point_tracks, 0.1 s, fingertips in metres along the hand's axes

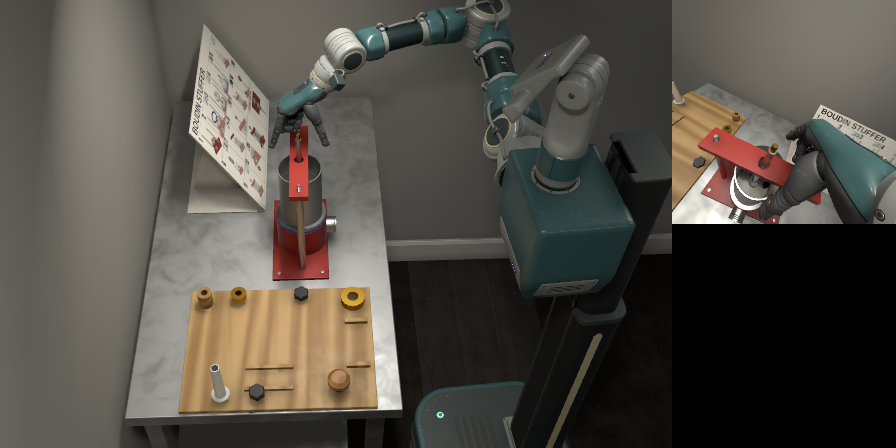R -82 -175 1678, 2 84 53, -100 3 -1, 70, tips 15 -12 123, 15 103 125, 6 43 76, -10 40 66, -21 39 59. Base. Camera 1428, 0 -67 -75
0: (294.2, 88.8, 1.614)
1: (317.8, 140.6, 1.678)
2: (275.8, 141.8, 1.677)
3 thumb: (0.015, -0.012, 0.123)
4 index: (0.015, 0.103, 0.125)
5 middle: (0.006, 0.043, 0.076)
6 ring: (-0.010, 0.040, 0.066)
7 little: (-0.021, 0.039, 0.059)
base: (0.000, 0.000, 0.000)

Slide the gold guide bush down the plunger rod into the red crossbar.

0: (293.5, 84.8, 1.603)
1: (315.0, 137.3, 1.667)
2: (277.2, 138.3, 1.667)
3 thumb: (0.015, -0.004, 0.124)
4 index: (0.014, 0.095, 0.125)
5 middle: (0.006, 0.044, 0.075)
